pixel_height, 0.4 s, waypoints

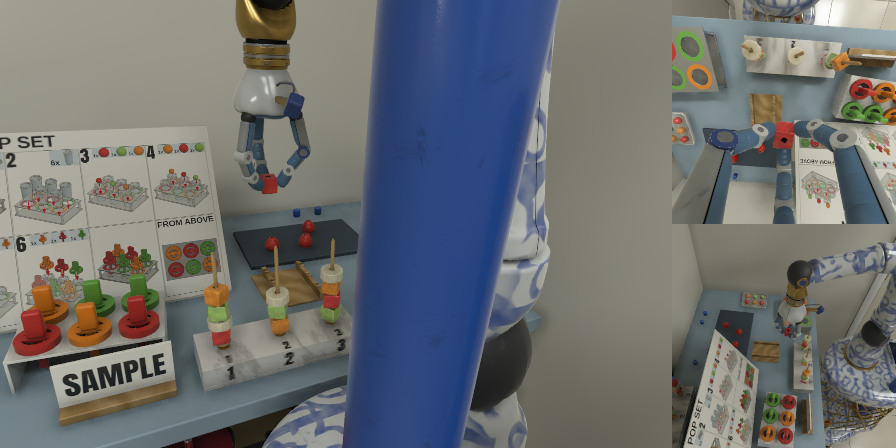R -87 197 619, 0 100 2, -100 0 3, 23, tips 0 -19 147, 18 11 147, -16 9 146. Base. Camera 438, 2 40 92, 100 -5 0

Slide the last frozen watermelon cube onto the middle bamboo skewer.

R274210224499504500485t500504499i495496498m503499498
